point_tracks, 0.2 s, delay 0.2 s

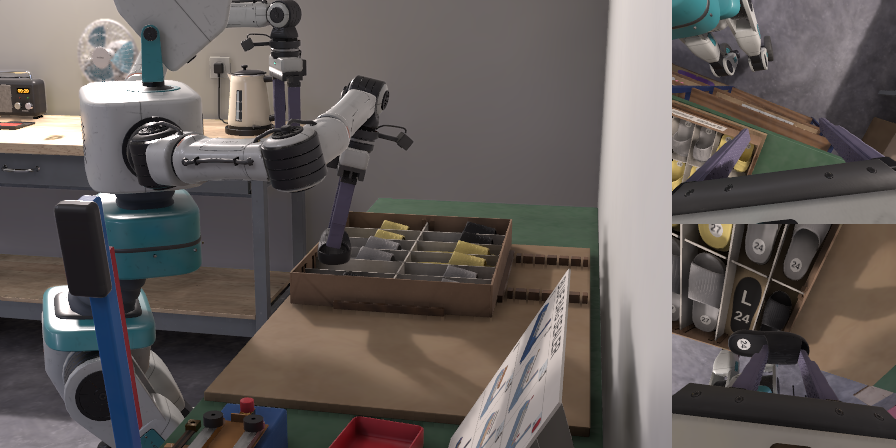R -3 23 1803, -22 96 19, 1 20 -98, 54. L -111 -214 2291, 1 97 26, -28 -24 93, 128. Base. Camera 626, -1 -97 -26
0: (348.4, 171.3, 1.780)
1: (333.0, 231.7, 1.839)
2: (333.5, 240.4, 1.766)
10: (284.8, 75.9, 2.260)
11: (278.8, 123.9, 2.360)
12: (294.1, 134.1, 2.222)
base: (0.000, 0.000, 0.000)

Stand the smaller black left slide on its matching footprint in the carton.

0: (359.2, 164.0, 1.845)
1: (338.8, 226.4, 1.878)
2: (363.9, 231.2, 1.827)
10: (284.9, 76.0, 2.260)
11: (278.8, 124.0, 2.360)
12: (294.1, 134.1, 2.222)
